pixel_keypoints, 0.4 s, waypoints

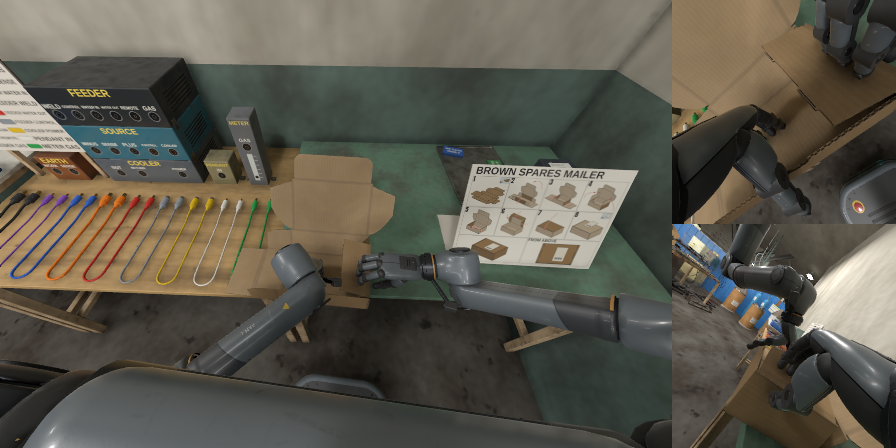R 86 150 629, -57 45 68, -82 -41 -41, 34, tips 17 20 123, 26 71 124, 6 70 123, -15 74 121. L -62 181 678, -3 81 58, -11 57 -81, 96, tips 17 15 120, 29 -105 124, 6 -105 122, -18 -103 121. Base. Camera 1462, 0 -61 -79

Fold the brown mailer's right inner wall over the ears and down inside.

R565562509540590510522579507t500501500i500503501m500505502r500500500 L473545482470622469477574479t500506498i501490495m500490498r498490494 B500500500
